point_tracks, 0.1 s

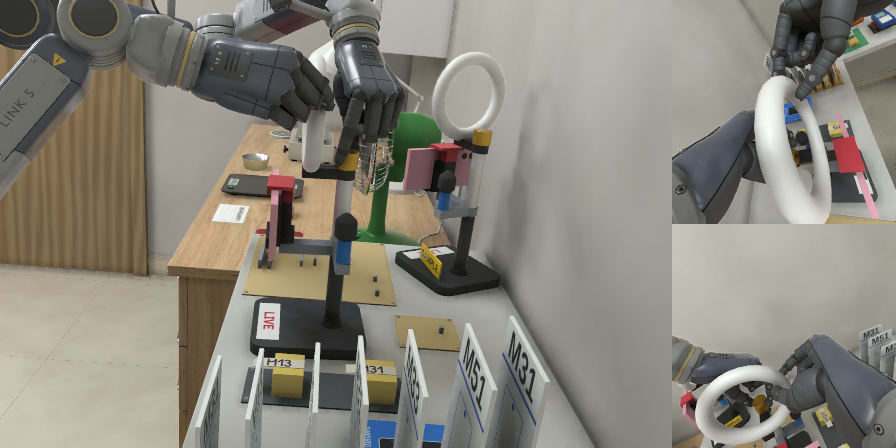R -24 -137 700, 55 29 78, 81 6 -59, 8, tips 15 31 124, 15 62 126, 7 45 63, -10 43 56, -22 42 51. L 15 -91 787, -15 93 33, -38 -36 85, 5, tips -2 -33 124, 31 -61 125, 6 -45 69, -10 -42 61, -22 -41 55. Camera 453, 9 -93 -35
0: (242.7, 48.0, 0.606)
1: (303.9, 102.9, 0.708)
2: (323.1, 101.7, 0.692)
3: (0.015, 0.031, 0.124)
4: (0.015, 0.062, 0.126)
5: (0.007, 0.045, 0.063)
6: (-0.010, 0.043, 0.056)
7: (-0.022, 0.042, 0.051)
10: (362.1, 54.7, 0.748)
11: (342.9, 148.6, 0.798)
12: (350.8, 153.7, 0.777)
13: (-0.002, -0.033, 0.124)
14: (0.031, -0.061, 0.125)
15: (0.006, -0.045, 0.069)
16: (-0.010, -0.042, 0.061)
17: (-0.022, -0.041, 0.055)

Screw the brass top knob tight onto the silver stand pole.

0: (242.9, 48.1, 0.606)
1: (306.7, 102.8, 0.706)
2: (320.6, 101.9, 0.694)
3: (0.017, 0.042, 0.121)
4: (0.017, 0.049, 0.122)
6: (-0.010, 0.044, 0.055)
7: (-0.021, 0.041, 0.051)
10: (362.4, 54.9, 0.748)
11: (342.0, 148.0, 0.801)
12: (352.2, 154.7, 0.773)
13: (0.002, -0.027, 0.124)
14: (0.028, -0.066, 0.125)
17: (-0.022, -0.041, 0.054)
